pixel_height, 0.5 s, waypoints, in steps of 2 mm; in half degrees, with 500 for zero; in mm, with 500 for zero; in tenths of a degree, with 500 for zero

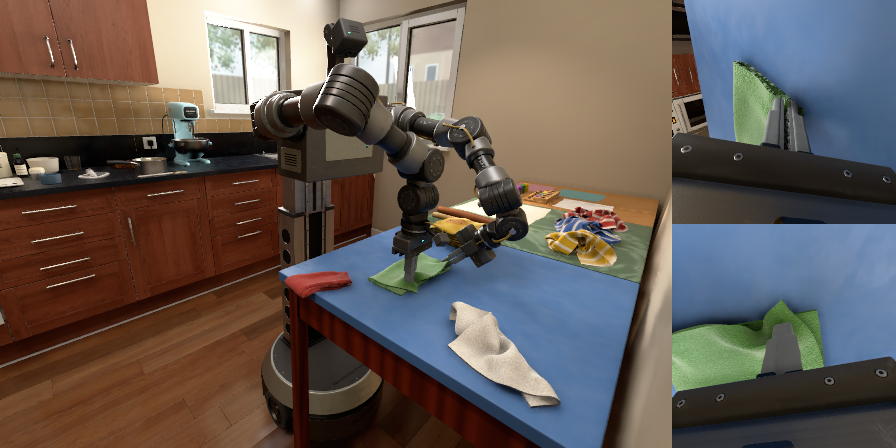R 196 388 717, 0 100 1, -72 0 -70, 0. L 339 406 844, -56 73 39, 51 67 -54, 3. Base. Camera 1266, 1 33 94, 100 -2 0

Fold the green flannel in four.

R408281431500500500501 L447261429500500500499 B500500500
